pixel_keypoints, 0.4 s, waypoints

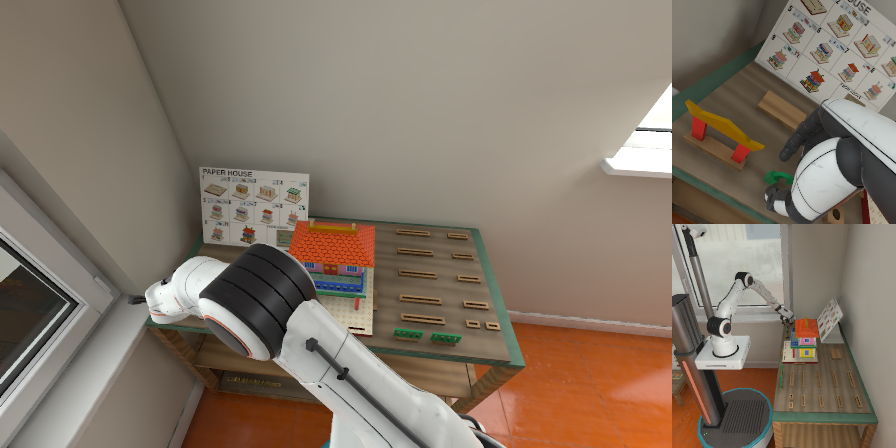R -384 255 893, -8 72 69, 10 -68 73, 24, tips 22 35 176, 22 98 178, 9 61 104, -14 57 93, -30 55 84. Base. Camera 1615, 0 -72 -70

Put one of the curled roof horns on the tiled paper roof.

R370594517377632520381618512t500504500i500495500m500501500r500500500l501500501 B500500500
